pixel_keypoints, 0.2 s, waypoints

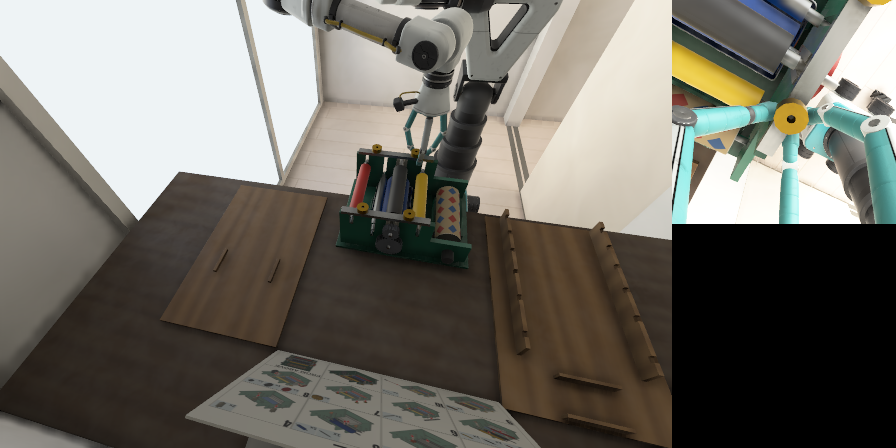R 216 -166 797, 3 64 77, 23 -76 61, 6, tips 0 -9 197, 3 9 198, -4 9 198. Base. Camera 644, -4 -63 -77

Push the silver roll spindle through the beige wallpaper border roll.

R592336482581417456584385509t500539479i455466464m545467465 B500500500
